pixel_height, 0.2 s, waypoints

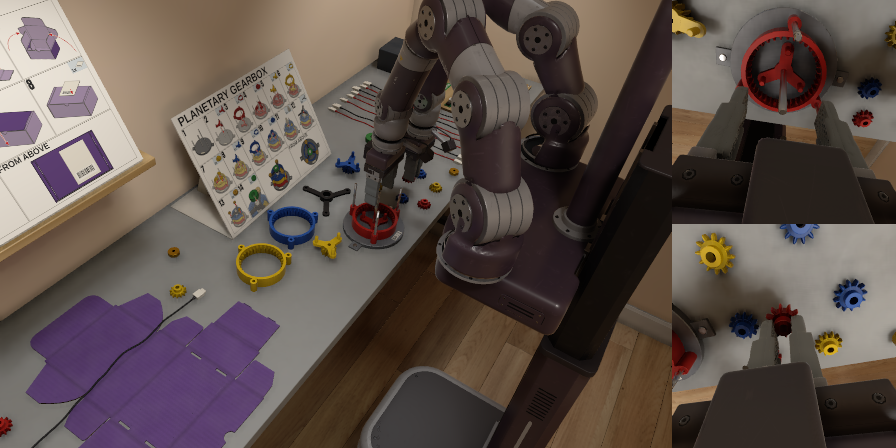R 260 893 1188, 0 100 0, 58 0 82, 15. L 161 833 1035, -1 100 0, 55 0 84, 66. Base. Camera 948, 5 67 74, 100 -7 0

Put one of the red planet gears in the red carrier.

R403168090500499499494 L376182152500495500500 B500500500
